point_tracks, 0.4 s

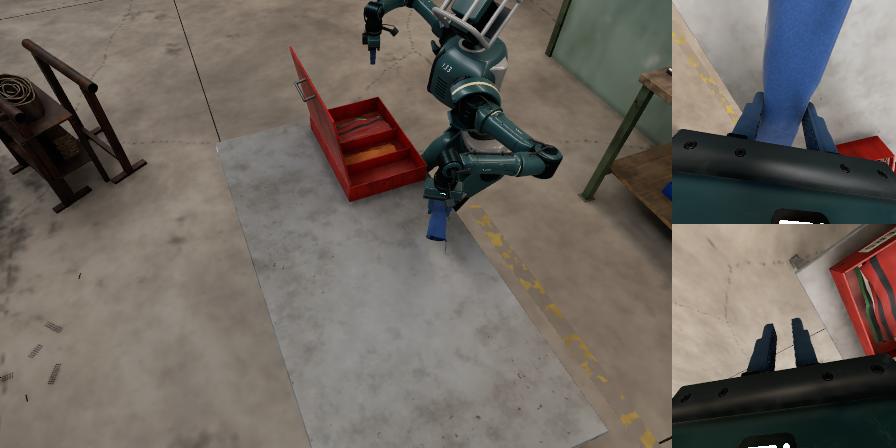R 154 -691 1995, 3 62 78, 0 78 -62, 20. L 324 -41 1494, 3 62 78, -98 -15 16, 44. Base. Camera 1319, -3 -62 -78
0: (372.7, 31.7, 1.901)
1: (371.5, 55.7, 2.007)
2: (371.9, 61.1, 1.983)
10: (443.7, 183.7, 1.400)
11: (427.7, 208.4, 1.499)
12: (448.3, 211.4, 1.489)
base: (0.000, 0.000, 0.000)

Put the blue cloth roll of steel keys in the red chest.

0: (372.7, 31.6, 1.901)
1: (371.5, 55.7, 2.008)
2: (372.0, 61.1, 1.983)
10: (431.4, 167.2, 1.428)
11: (418.2, 191.5, 1.529)
12: (434.8, 196.4, 1.514)
